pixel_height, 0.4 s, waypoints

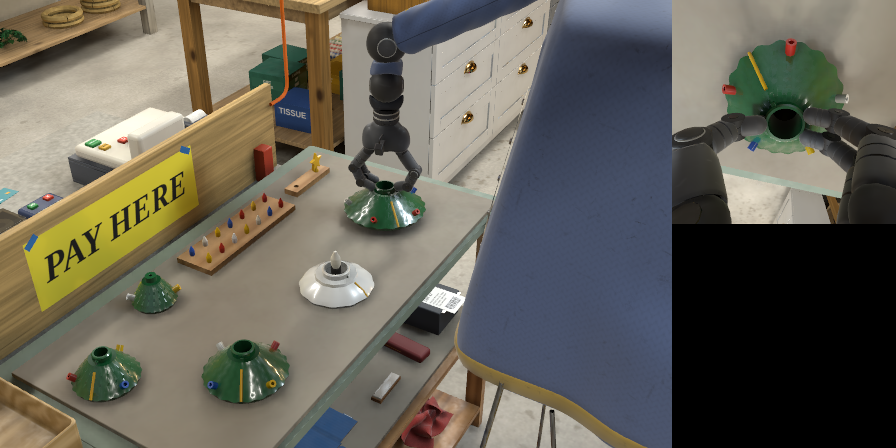R 87 984 1681, -1 100 0, -95 -1 32, 41, tips 0 -32 159, 15 32 160, -15 31 160. Base. Camera 1070, -2 54 84, 100 3 0

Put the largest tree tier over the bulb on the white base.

R363185167499465499485t500519491i500484494m500485494 B500500500
